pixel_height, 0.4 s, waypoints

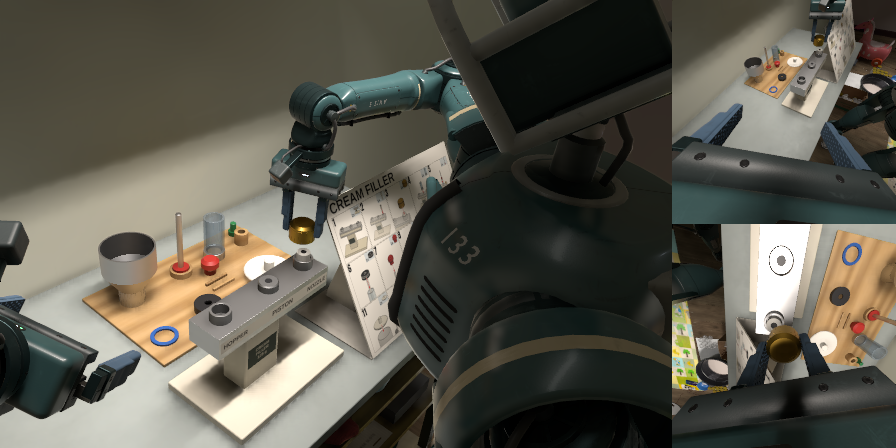R -4 514 832, -2 100 1, -96 -2 27, 43. L -206 386 401, 8 56 82, 94 24 -25, 110. Base. Camera 761, 5 52 85, 100 -10 0

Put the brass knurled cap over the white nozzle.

R305228244499495498496 L067335375 B500500500
